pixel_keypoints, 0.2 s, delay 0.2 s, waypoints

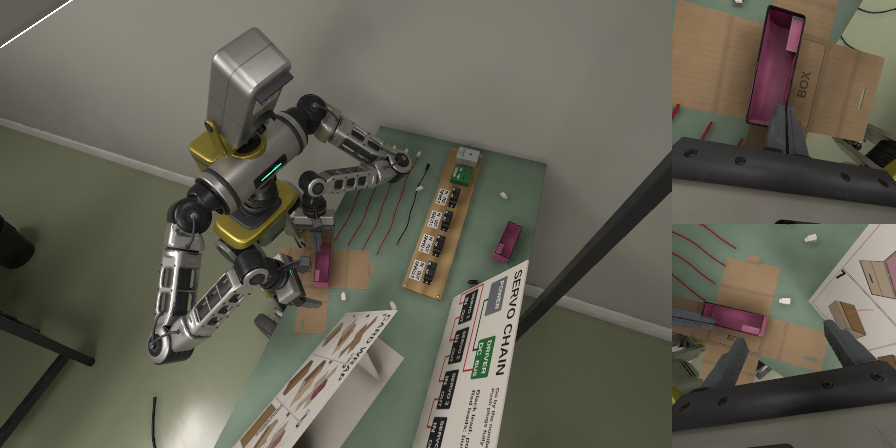R -67 158 965, 53 32 79, 36 76 -55, 93. L -55 70 1138, 4 85 53, -100 -2 9, 1. Base. Camera 1015, -7 -56 -83

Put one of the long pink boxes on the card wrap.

R442577500466564500480621500 L478481500473533502488533500 B500500500
